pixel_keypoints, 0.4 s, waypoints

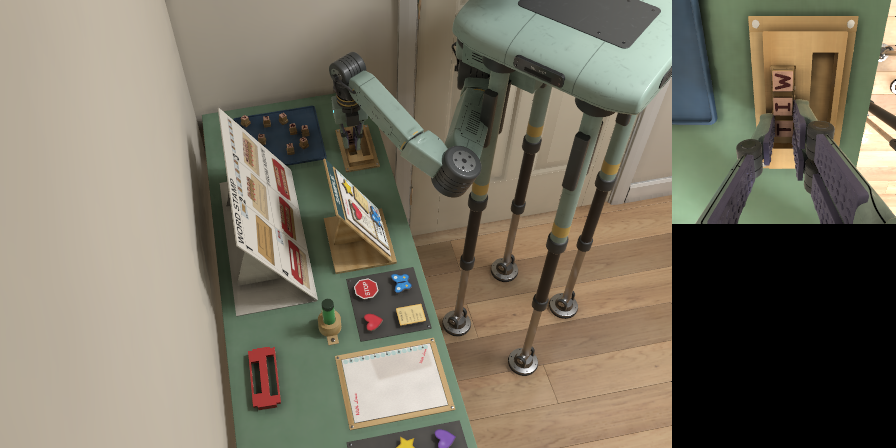R 41 -222 2047, 5 61 79, 98 -17 7, 15. Base. Camera 2316, -5 -62 -79

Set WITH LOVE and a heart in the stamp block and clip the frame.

R513326500505376499524372500 B500500500
